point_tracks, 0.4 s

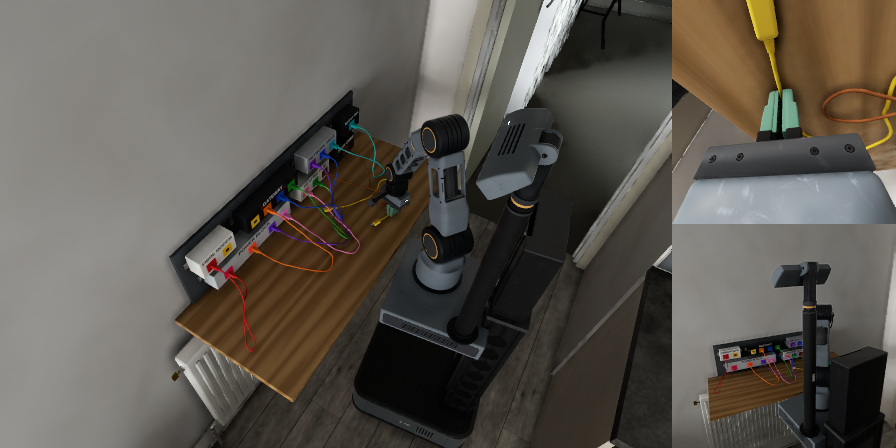R 205 -48 1600, -1 66 75, -65 -57 49, 3. Base. Camera 2099, 0 -65 -76
0: (395.5, 185.6, 1.509)
1: (394.1, 211.3, 1.594)
2: (389.6, 207.8, 1.605)
base: (0.000, 0.000, 0.000)

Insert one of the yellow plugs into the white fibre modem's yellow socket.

0: (395.5, 185.6, 1.509)
1: (395.3, 212.4, 1.591)
2: (388.2, 206.9, 1.608)
